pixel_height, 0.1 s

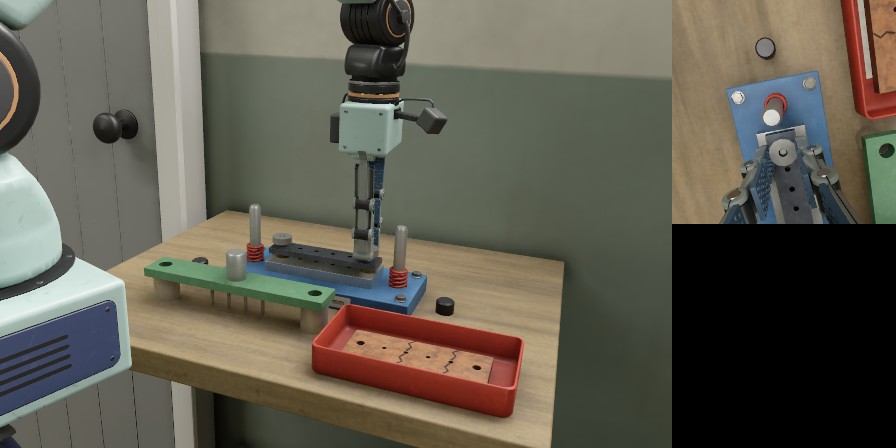R 50 271 756, 0 100 0, -29 0 -96, 25. Base. Camera 355, 1 31 95, 100 -3 0

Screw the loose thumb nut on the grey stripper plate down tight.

R367239084501555500475 B500500500
